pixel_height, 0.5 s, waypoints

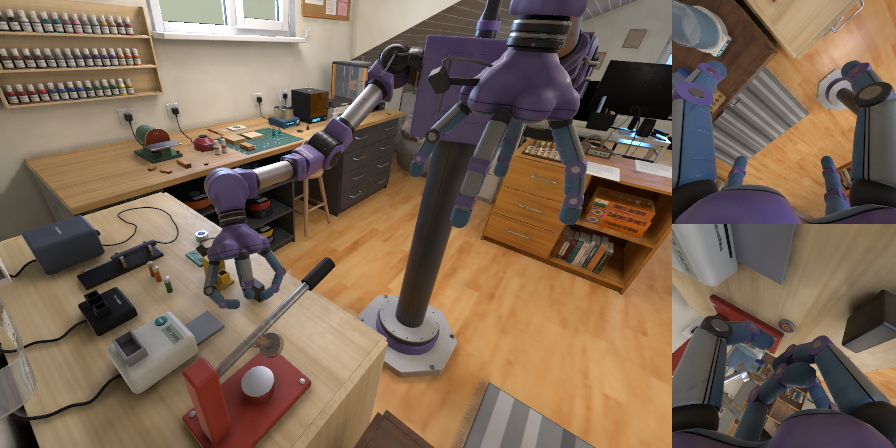R -163 529 489, 27 79 -55, 90 1 44, 46, tips 0 -33 163, -8 0 151, 0 33 163, 25 0 113. L 234 186 418, 0 100 0, -79 0 61, 195, tips 0 110 179, 110 0 179, 0 -110 179, -110 0 179. Camera 604, 3 53 85, 100 -6 0

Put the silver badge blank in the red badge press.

R258336019500501501499t500500500i485500487m500500500r501500500 L484187419
